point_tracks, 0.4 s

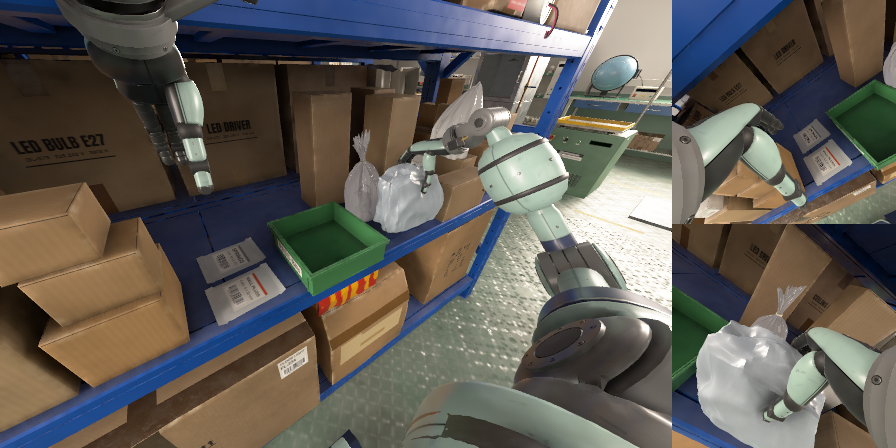R 210 -125 645, -13 72 68, -55 -62 56, 71, tips 16 -2 125, 21 84 125, 4 83 125, -13 84 122. L -175 -71 289, -1 83 56, 56 47 -68, 96, tips 15 12 123, 21 -106 124, 4 -106 125, -13 -107 122. Camera 430, 1 -83 -56
0: (427.4, 136.4, 0.564)
1: (422.7, 187.0, 0.620)
2: (398.8, 170.3, 0.671)
3: (0.016, -0.002, 0.125)
4: (0.021, 0.084, 0.125)
5: (0.004, 0.083, 0.125)
6: (-0.013, 0.084, 0.122)
10: (154.2, 45.6, 0.222)
11: (203.1, 182.2, 0.249)
12: (189.1, 154.1, 0.329)
13: (0.015, 0.012, 0.123)
14: (0.021, -0.106, 0.124)
15: (0.004, -0.106, 0.125)
16: (-0.013, -0.107, 0.122)

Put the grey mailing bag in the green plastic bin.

0: (409.0, 122.0, 0.509)
1: (402.3, 177.2, 0.571)
2: (382.4, 162.3, 0.612)
3: (0.016, 0.017, 0.126)
4: (0.021, 0.076, 0.126)
5: (0.004, 0.079, 0.125)
6: (-0.013, 0.082, 0.122)
10: (153.6, 45.6, 0.222)
11: (202.7, 182.4, 0.249)
12: (188.8, 154.2, 0.328)
